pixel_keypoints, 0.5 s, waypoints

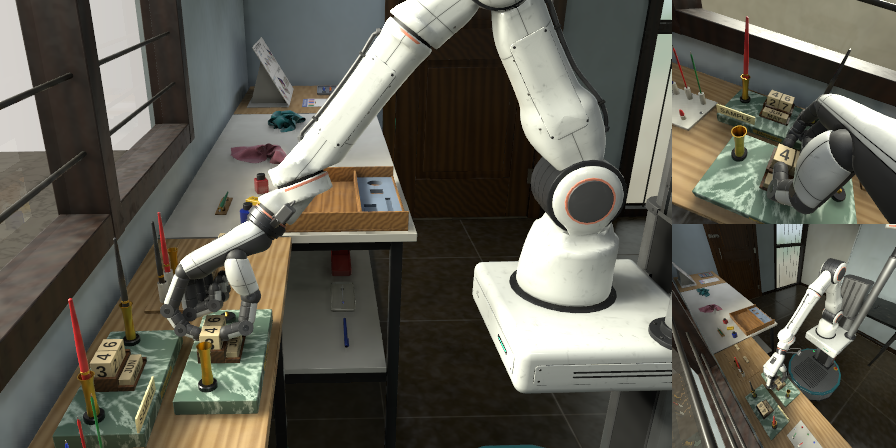R -195 182 954, -2 100 3, -100 -2 -1, 12, tips 25 43 155, 25 88 156, 9 64 89, -14 61 80, -31 59 72. Base. Camera 592, -1 -92 -39

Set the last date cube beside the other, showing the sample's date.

R376557499386672499362671499t500497500i500503500m500500500r500500500l501500500
